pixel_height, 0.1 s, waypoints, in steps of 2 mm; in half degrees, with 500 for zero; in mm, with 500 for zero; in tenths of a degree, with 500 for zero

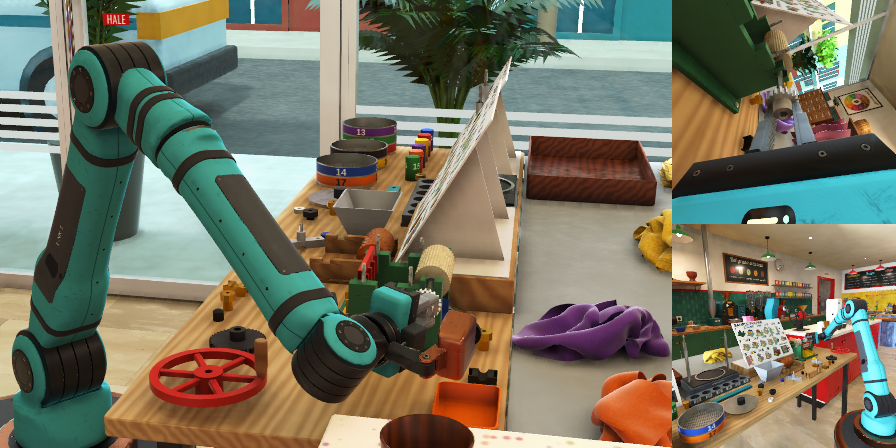R 129 525 1289, 57 5 82, 13 -99 -3, 23. Base. Camera 1414, 0 30 96, 100 -1 0

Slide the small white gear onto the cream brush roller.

R426308444500499499477 B500499500
